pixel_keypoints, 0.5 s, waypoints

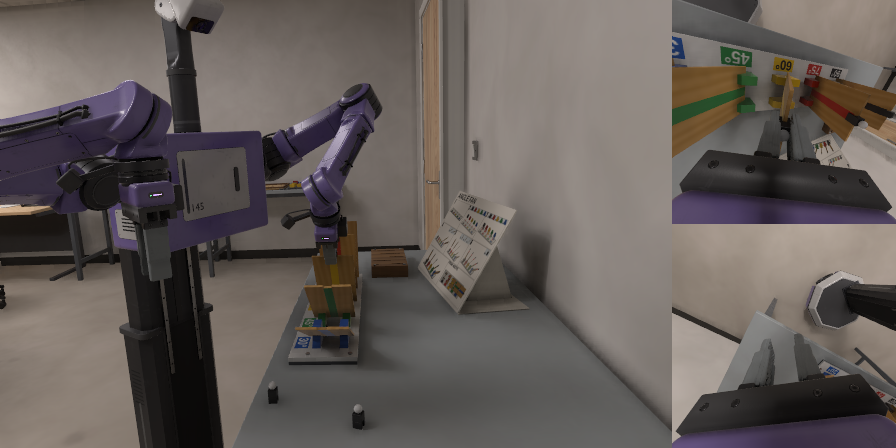R -255 62 654, 5 98 19, -60 -12 79, 30. L -12 78 1132, 8 74 67, 4 -68 74, 15. Base. Camera 472, -5 -98 -19

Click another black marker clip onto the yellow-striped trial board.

R310438501327569501316559501 L489497506494545501494555511 B500500500
